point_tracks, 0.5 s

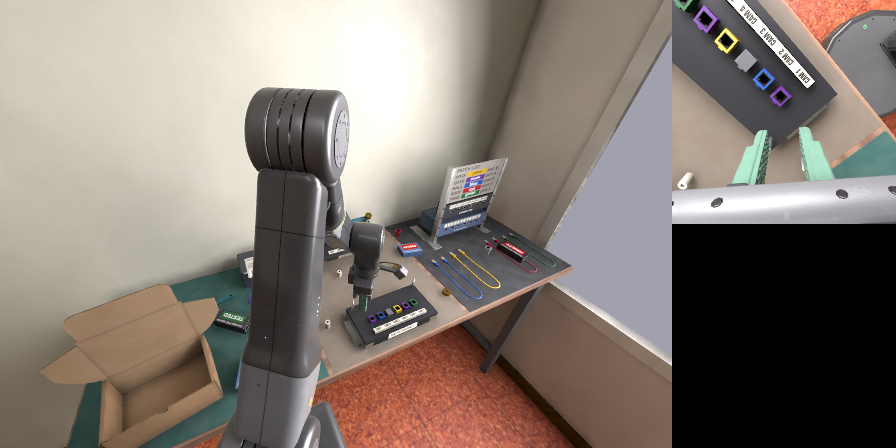R 79 220 763, 1 82 57, -25 55 -79, 30. Base. Camera 731, 0 -82 -57
0: (365.3, 270.0, 0.694)
1: (364.4, 294.0, 0.782)
2: (361.4, 307.7, 0.743)
base: (0.000, 0.000, 0.000)

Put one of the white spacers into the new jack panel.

0: (326.4, 270.9, 0.708)
1: (334.4, 296.4, 0.790)
2: (319.9, 305.6, 0.763)
